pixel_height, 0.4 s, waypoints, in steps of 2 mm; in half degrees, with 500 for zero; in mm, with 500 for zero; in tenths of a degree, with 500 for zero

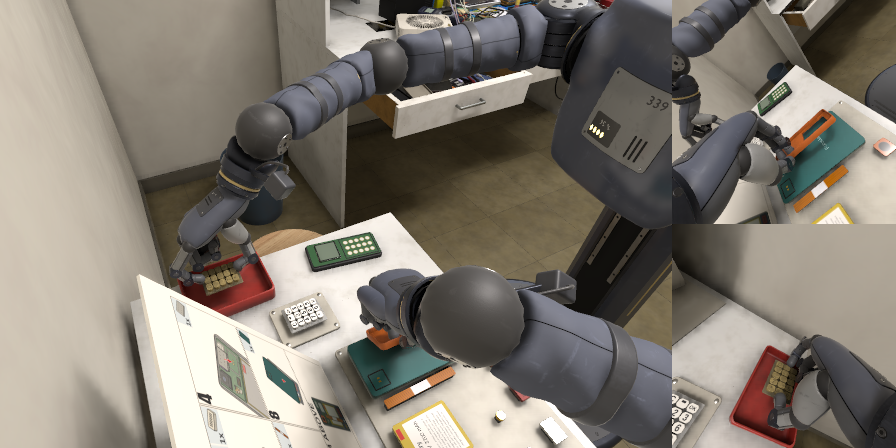R -163 489 396, 8 99 -15, -89 0 -45, 26, tips 16 19 106, 16 75 107, 6 45 64, -10 42 58, -22 41 52. L 85 461 286, 0 100 0, 29 0 -96, 0, tips 17 -40 123, 23 -55 125, 7 -53 124, -10 -43 56, -22 -42 51. Base. Camera 1328, 1 69 72, 100 -1 0

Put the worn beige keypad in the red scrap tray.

R223285409500500500485t500503499i500496499m500500500r500500500l501500500 L402334433500500500501t500492497i499506498m499505498r500500500l500500499 B500500500
